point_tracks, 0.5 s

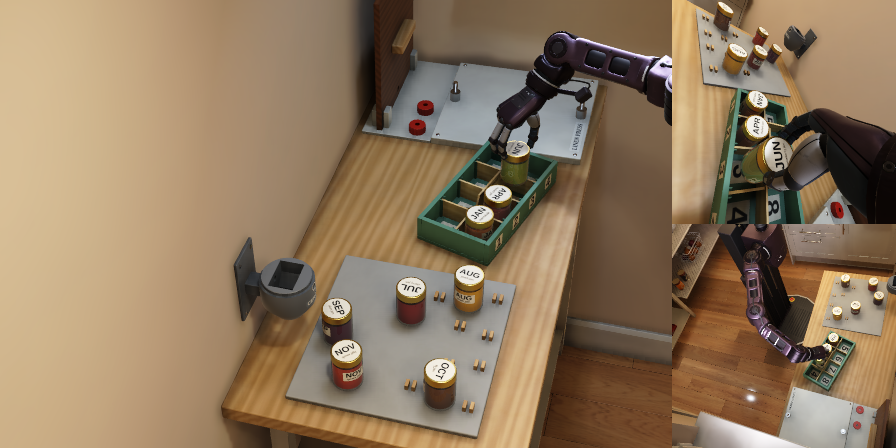R 336 -142 2066, 4 75 66, -92 29 -27, 46, tips 13 10 105, 20 68 105, 5 69 105, -8 34 48, -18 34 43. Base. Camera 1417, -4 -75 -66
0: (519.6, 93.5, 1.987)
1: (530.6, 142.0, 2.075)
2: (499.9, 151.6, 2.057)
3: (0.013, 0.010, 0.105)
4: (0.020, 0.068, 0.105)
5: (0.005, 0.069, 0.105)
6: (-0.008, 0.034, 0.048)
7: (-0.018, 0.034, 0.043)
base: (0.000, 0.000, 0.000)

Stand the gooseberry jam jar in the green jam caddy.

0: (518.9, 97.0, 1.991)
1: (526.6, 146.2, 2.077)
2: (502.7, 153.7, 2.064)
3: (0.014, 0.029, 0.102)
4: (0.019, 0.059, 0.104)
5: (0.005, 0.059, 0.103)
